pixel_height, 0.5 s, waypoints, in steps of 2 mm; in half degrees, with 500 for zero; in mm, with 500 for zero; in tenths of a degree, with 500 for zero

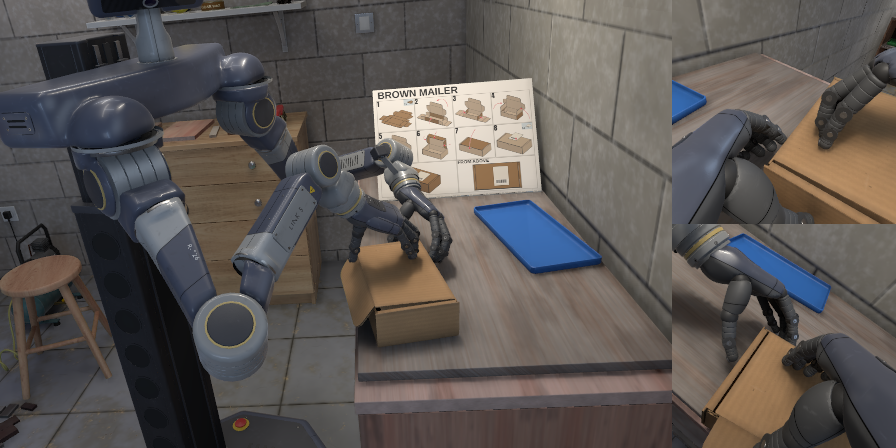R 40 469 906, -4 97 22, 98 -1 20, 89, tips 15 -4 125, 21 98 126, 5 101 125, -12 100 121, -28 98 106. L 107 504 964, -35 74 -58, -82 6 57, 77, tips 15 -1 124, 21 -93 125, 4 -93 125, -13 -94 121, -27 -92 108. Base. Camera 1390, -4 41 91, 100 9 0

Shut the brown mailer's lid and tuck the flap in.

R377258453499500505502t500498499i500502500m497497502r499501500l500503499 L411250443500500500499t500501500i500500500m500501500r500500500l499497499 B500500500
